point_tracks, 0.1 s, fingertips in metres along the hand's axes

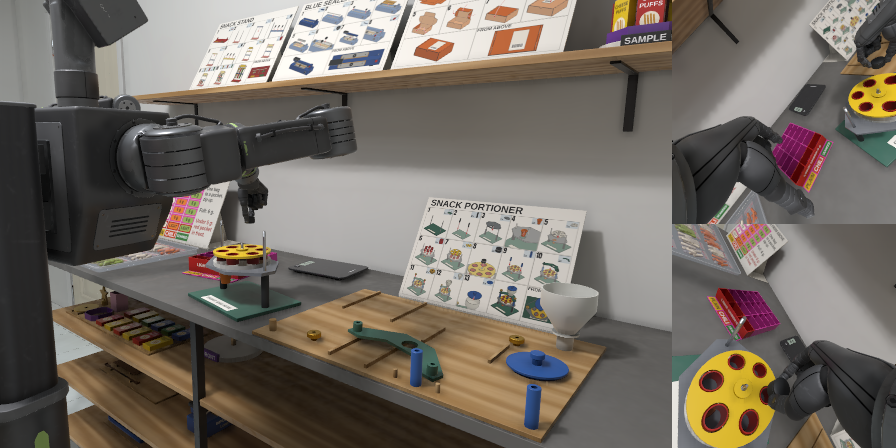R -222 -16 1260, 0 99 15, 17 -15 97, 9, tips 13 24 104, 13 55 105, 5 38 53, -9 36 47, -18 35 43. L -474 -143 1385, -1 99 16, -81 9 -58, 54, tips 13 6 104, 12 -85 105, 5 -36 62, -8 -34 55, -18 -32 50. Base. Camera 420, 1 -99 -16
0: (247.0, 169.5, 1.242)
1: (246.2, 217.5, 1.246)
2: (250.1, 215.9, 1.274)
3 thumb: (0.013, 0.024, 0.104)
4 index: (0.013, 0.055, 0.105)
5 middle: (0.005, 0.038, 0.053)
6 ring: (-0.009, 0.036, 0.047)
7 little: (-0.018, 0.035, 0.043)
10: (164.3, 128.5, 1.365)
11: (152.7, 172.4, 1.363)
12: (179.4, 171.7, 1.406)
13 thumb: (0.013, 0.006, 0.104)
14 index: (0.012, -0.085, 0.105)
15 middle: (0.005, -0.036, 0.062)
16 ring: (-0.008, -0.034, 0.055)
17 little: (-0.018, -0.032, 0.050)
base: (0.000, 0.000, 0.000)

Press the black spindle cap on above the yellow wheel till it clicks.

0: (239.3, 183.0, 1.260)
1: (239.1, 229.9, 1.270)
2: (241.8, 228.6, 1.290)
3 thumb: (0.016, 0.053, 0.091)
4 index: (0.018, 0.026, 0.091)
5 middle: (0.005, 0.038, 0.052)
7 little: (-0.018, 0.036, 0.043)
10: (164.4, 128.5, 1.365)
11: (152.8, 172.4, 1.363)
12: (179.5, 171.7, 1.406)
15 middle: (0.005, -0.036, 0.061)
17 little: (-0.018, -0.033, 0.050)
